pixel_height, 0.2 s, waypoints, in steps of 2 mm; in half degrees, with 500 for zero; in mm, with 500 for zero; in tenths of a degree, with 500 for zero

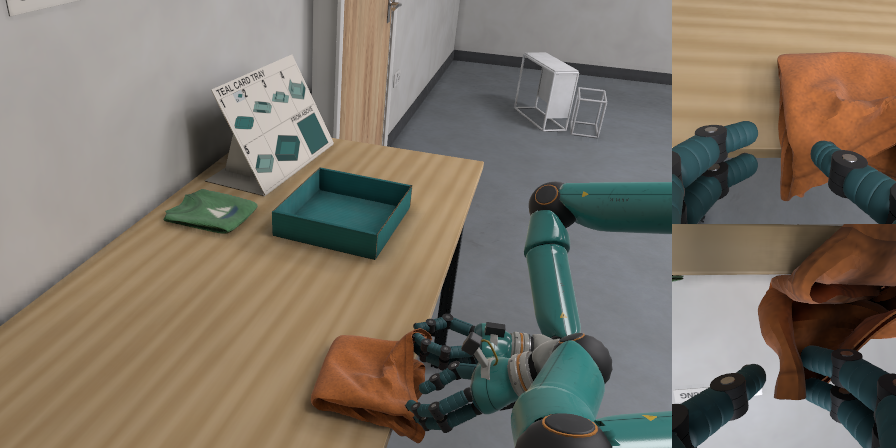R 170 686 849, -98 0 19, -19 4 -98, 22, tips 0 -20 146, 12 19 147, -12 19 147. L 151 666 681, -76 58 30, 36 0 93, 34, tips 0 26 145, 12 -25 147, -12 -25 147. Base. Camera 1548, 2 48 87, 100 -3 0

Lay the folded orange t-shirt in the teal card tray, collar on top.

R431335432510497487508t500496500i500505500m500505500 L424398441500500500499t500500500i500501500m500500500
